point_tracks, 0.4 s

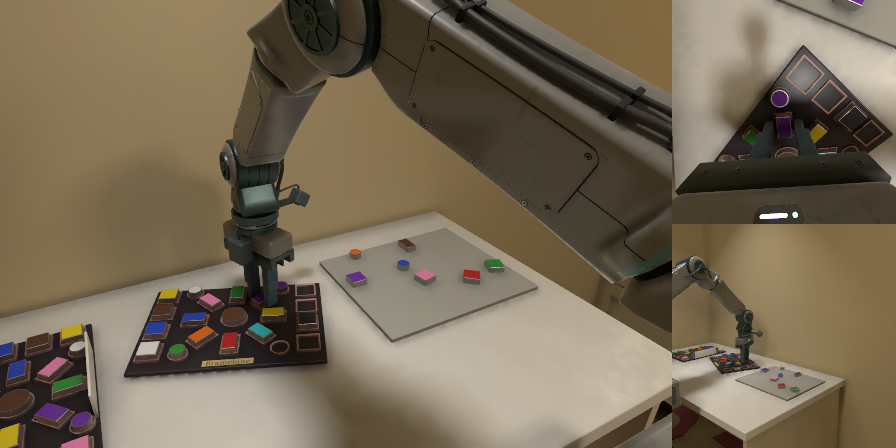R -119 113 768, 0 90 44, 76 28 -59, 29. Base. Camera 469, -1 -89 -45
0: (255.5, 226.4, 0.715)
1: (251.4, 287.2, 0.782)
2: (271.7, 298.4, 0.753)
base: (0.000, 0.000, 0.000)

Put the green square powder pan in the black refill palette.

0: (261.5, 213.7, 0.708)
1: (256.5, 276.4, 0.775)
2: (277.8, 286.9, 0.747)
